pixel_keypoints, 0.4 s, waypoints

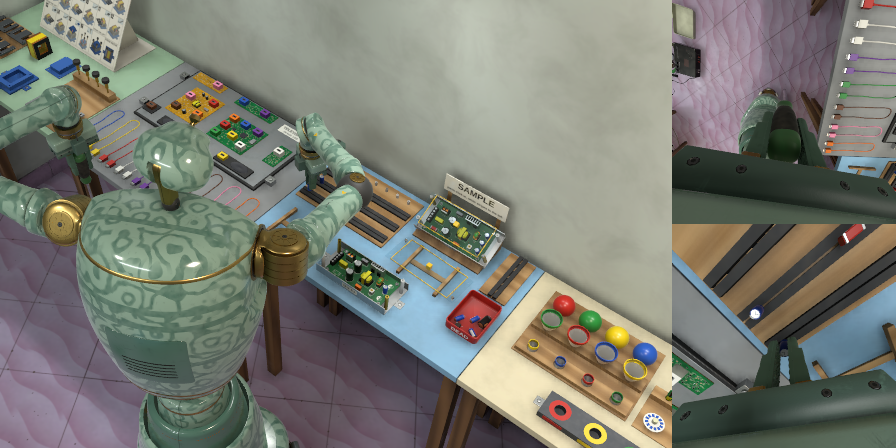R -73 -120 2184, -3 66 75, 43 69 -59, 12. L -650 -146 1914, -1 67 74, 76 -47 44, 29. Base. Camera 1602, 2 -67 -75

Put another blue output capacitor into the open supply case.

R483389470481431470484438473 L235360500254408499240419501 B500500500
